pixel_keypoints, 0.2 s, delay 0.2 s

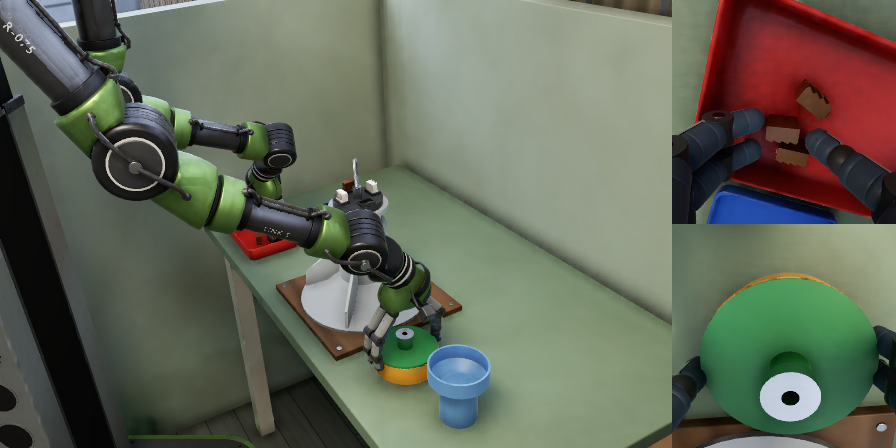R 119 204 1113, 8 88 47, -89 28 -37, 100, tips 0 -57 145, 12 60 147, -12 60 147. L -150 12 1533, 8 88 48, -67 -30 67, 28, tips 0 23 145, 12 -21 147, -12 -22 147. Base. Camera 759, -8 -88 -47

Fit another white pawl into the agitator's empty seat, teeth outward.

R567591500595664497543696502t500519501i500485501m500485501 L448400506450467505460475506t500500500i500501500m500500500 B500500500
